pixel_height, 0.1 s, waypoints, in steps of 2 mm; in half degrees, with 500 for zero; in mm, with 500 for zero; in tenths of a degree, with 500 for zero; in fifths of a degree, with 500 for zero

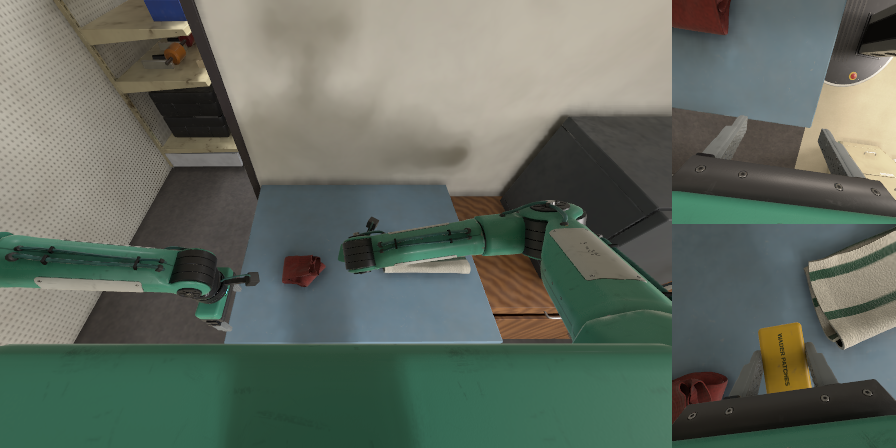R 75 681 357, 10 90 43, 97 0 -24, 51. L -267 640 194, 0 100 -1, -1 -1 -100, 90. Base. Head 0 54. Camera 1570, 0 81 58, 100 0 0

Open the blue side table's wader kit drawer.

R359253464501481501495 L231306465 B500500500
